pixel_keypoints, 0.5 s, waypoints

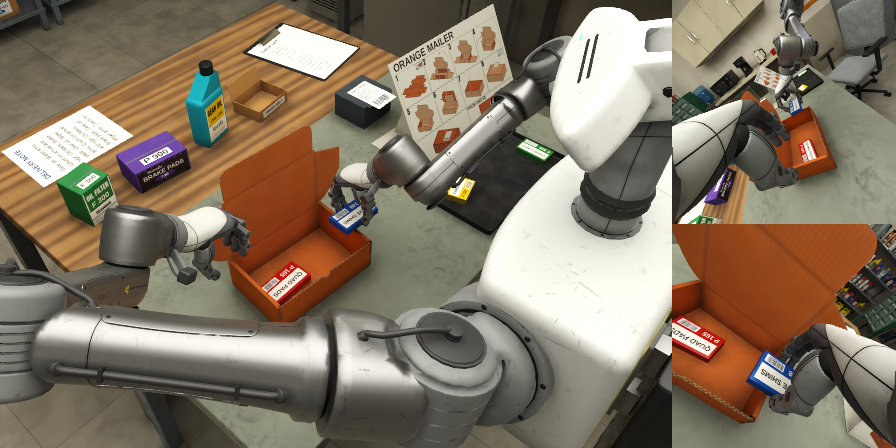R 35 -24 1336, 2 69 73, -71 -51 50, 50, tips 13 16 134, 26 83 135, 7 83 135, -11 47 60. L -185 63 1068, 11 57 81, -57 70 -42, 44, tips 14 -21 134, 25 -81 135, 6 -81 135, -11 -81 131. Base. Camera 1087, -1 -69 -73

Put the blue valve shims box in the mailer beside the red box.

R479435483491507488472489481t500518497i499491499m499491498r500500500 L371494500377576499403532501t500500500r500500501 B500500500
